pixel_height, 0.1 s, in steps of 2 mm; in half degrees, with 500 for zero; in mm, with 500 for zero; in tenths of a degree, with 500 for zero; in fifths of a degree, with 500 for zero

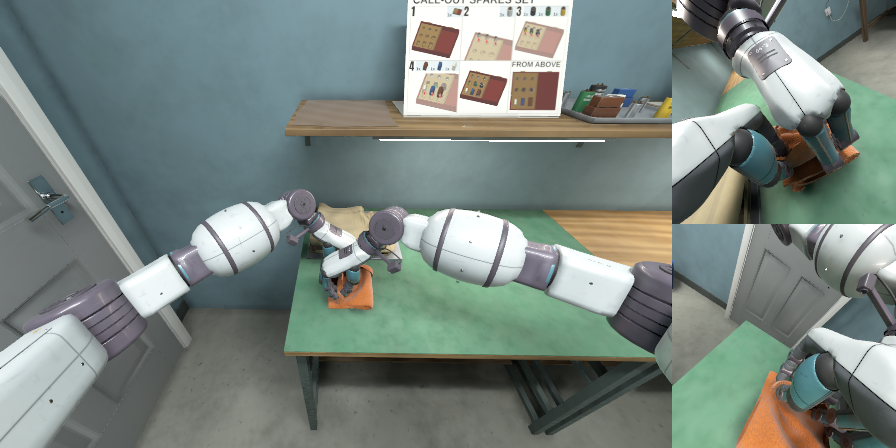R 11 578 450, 0 100 0, -100 0 2, 0, tips 22 49 152, 30 71 154, 6 68 153. L 17 580 537, 3 100 0, -100 3 3, 0, tips 21 -45 154, 30 -66 155, 5 -65 155. Base. Head 0 37. Camera 1403, 0 60 80, 100 0 0

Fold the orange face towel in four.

R340290415500500500499t502514495i499489496m500497499 L342267414t502479493i499515494m501508496 B500500500
